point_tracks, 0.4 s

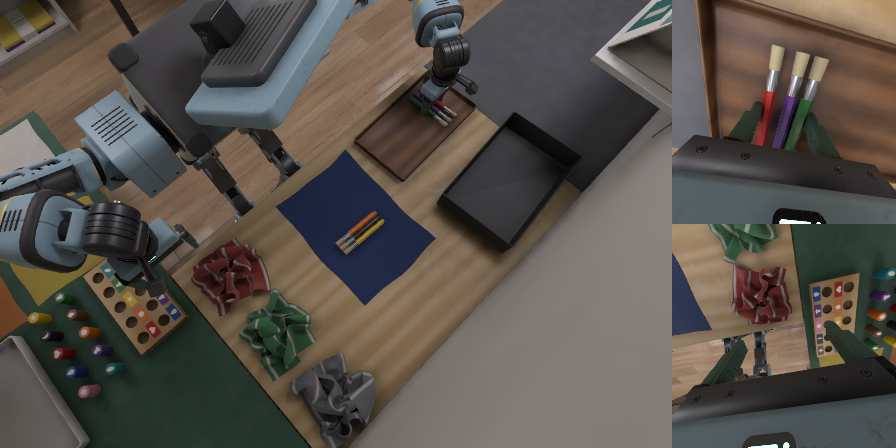R -334 78 782, 0 33 94, -71 66 -23, 110. L 285 -353 1166, 0 32 95, -69 68 -23, 59. Base. Camera 1004, 0 -33 -94
0: (139.3, 245.8, 0.668)
1: (193.6, 240.3, 0.797)
2: (140.8, 285.0, 0.767)
10: (441.2, 77.2, 1.052)
11: (422.2, 112.5, 1.157)
12: (439.1, 96.2, 1.175)
base: (0.000, 0.000, 0.000)

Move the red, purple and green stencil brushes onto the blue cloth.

0: (139.3, 245.8, 0.668)
1: (193.7, 240.3, 0.797)
2: (140.8, 285.0, 0.767)
10: (441.1, 77.3, 1.052)
11: (422.9, 111.9, 1.158)
12: (438.5, 96.8, 1.175)
